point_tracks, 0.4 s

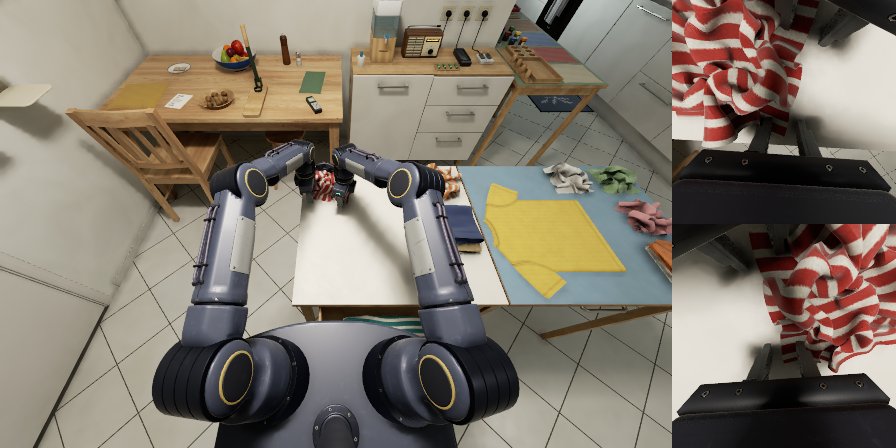R 22 -93 950, -4 52 85, 31 -80 51, 34. L -97 -109 961, 5 53 84, -4 85 -53, 34. Base. Head 0 56. Camera 1572, 0 -56 -83
0: (342.7, 178.1, 0.847)
1: (338.5, 204.4, 0.936)
2: (342.7, 193.8, 0.963)
10: (305.5, 173.7, 0.860)
11: (309.6, 200.7, 0.947)
12: (310.9, 189.9, 0.975)
base: (0.000, 0.000, 0.000)
head: (-0.001, 0.979)

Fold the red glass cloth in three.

0: (342.6, 178.8, 0.850)
1: (338.7, 204.4, 0.940)
2: (342.4, 195.1, 0.965)
10: (305.6, 174.5, 0.863)
11: (309.7, 200.7, 0.951)
12: (310.8, 191.0, 0.977)
